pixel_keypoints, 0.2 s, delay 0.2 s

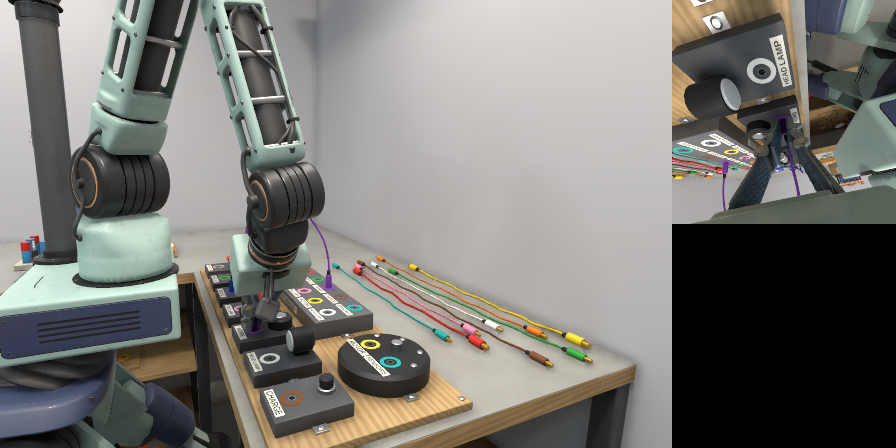R -130 151 640, -27 65 71, -91 6 -40, 11. Base. Camera 309, 1 -99 -17

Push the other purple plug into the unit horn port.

R430575500433634505405641495 B500500500
